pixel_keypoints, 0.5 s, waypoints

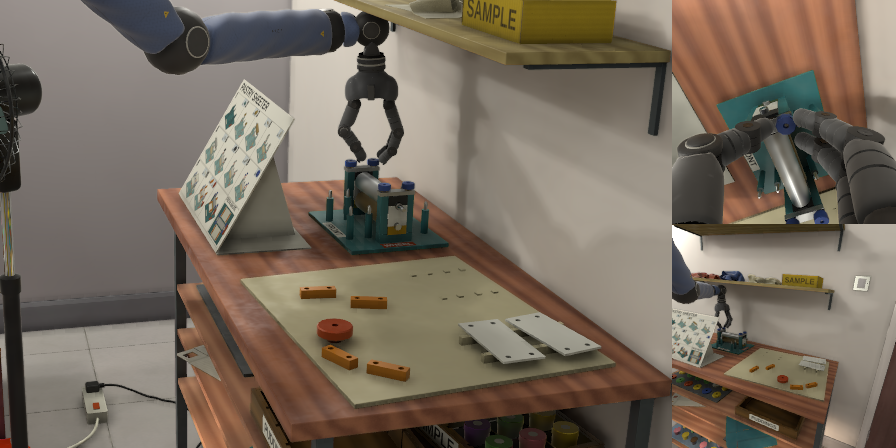R 77 -153 2336, 2 96 30, 100 0 -6, 23, tips 0 -24 176, 15 19 177, -15 24 179. Base. Camera 1464, 4 -95 -30

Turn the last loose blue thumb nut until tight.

R536310496529396490542388507t500501500i500503501m500499500 B500500500
